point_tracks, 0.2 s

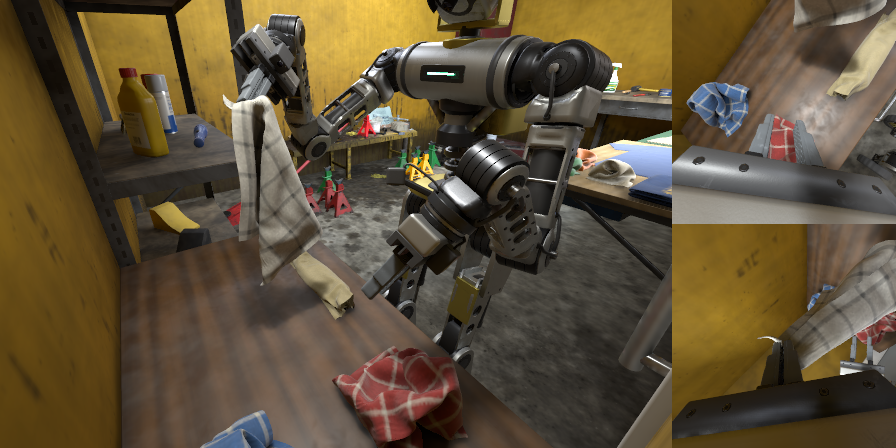R -136 -189 493, -20 82 -53, 53 55 65, 3. L 59 88 452, -59 71 37, 52 -1 85, 28. Base. Camera 1269, -2 -89 -46
0: (270.9, 58.5, 0.557)
1: (241.7, 94.9, 0.486)
2: (252.2, 106.6, 0.500)
10: (436.9, 225.0, 0.408)
11: (383.2, 282.2, 0.473)
12: (369.4, 288.4, 0.432)
base: (0.000, 0.000, 0.000)

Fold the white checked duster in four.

0: (268.1, 58.2, 0.562)
1: (245.1, 94.7, 0.489)
2: (253.9, 104.9, 0.503)
10: (440.2, 224.7, 0.402)
11: (380.2, 277.8, 0.469)
12: (368.2, 285.9, 0.425)
